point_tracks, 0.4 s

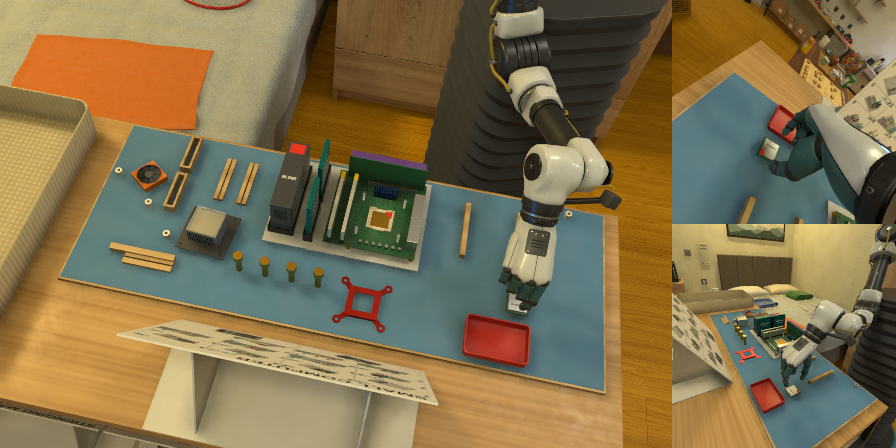R 322 111 1199, -5 57 82, -19 80 -57, 29, tips 15 16 125, 15 77 126, 6 44 75, -10 40 66, -22 39 60. Base. Camera 1113, 5 -55 -83
0: (544.7, 250.2, 1.101)
1: (524.5, 276.0, 1.213)
2: (523.4, 300.6, 1.185)
3: (0.015, 0.016, 0.125)
4: (0.015, 0.077, 0.126)
5: (0.006, 0.044, 0.075)
6: (-0.010, 0.040, 0.066)
7: (-0.022, 0.039, 0.060)
base: (0.000, 0.000, 0.000)

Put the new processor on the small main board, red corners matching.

0: (544.4, 252.5, 1.102)
1: (524.2, 277.8, 1.214)
2: (523.1, 302.6, 1.186)
7: (-0.021, 0.039, 0.059)
